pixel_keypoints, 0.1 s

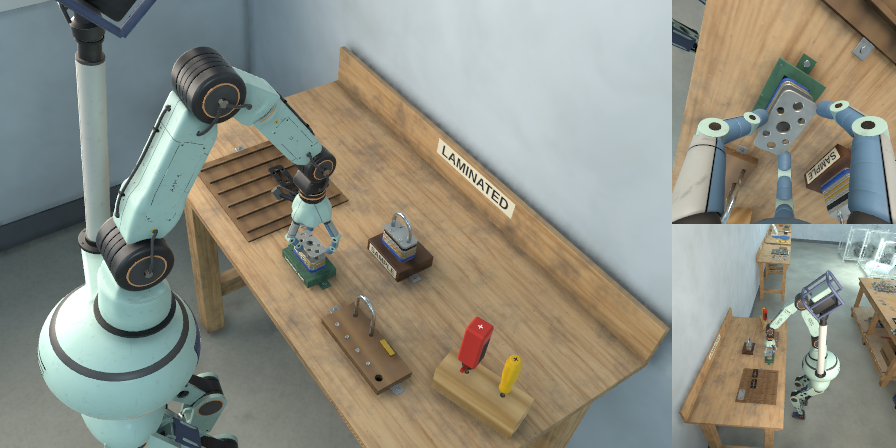R -59 41 1688, -5 70 71, 83 -37 41, 68, tips 0 -29 147, 42 25 147, -41 25 147. Base. Camera 1317, 5 -70 -71

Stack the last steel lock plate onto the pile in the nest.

R475475504461537506486520502t500508497i495495500m506495499 B500500500
